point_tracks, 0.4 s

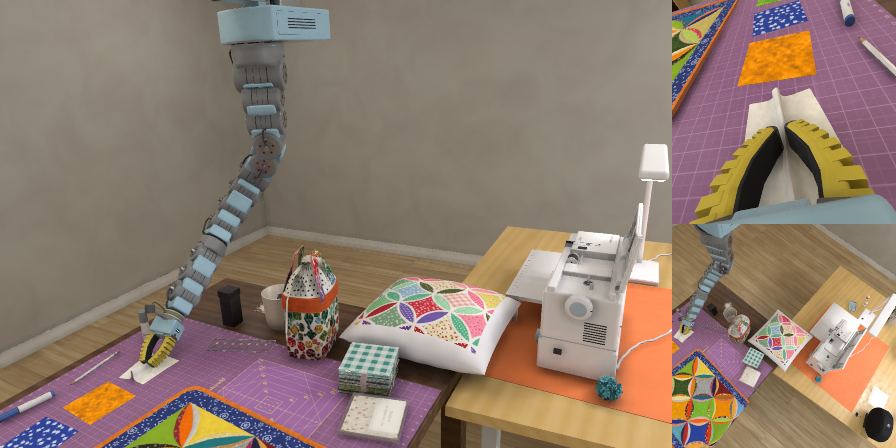R -533 396 1440, -31 79 -52, -91 -8 42, 7. Base. Camera 825, -6 -95 -31
0: (167.5, 324.7, 1.503)
1: (150.8, 363.7, 1.435)
2: (143.6, 361.8, 1.446)
base: (0.000, 0.000, 0.000)

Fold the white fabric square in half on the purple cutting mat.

0: (168.2, 324.2, 1.506)
1: (150.6, 362.8, 1.439)
2: (145.3, 361.5, 1.447)
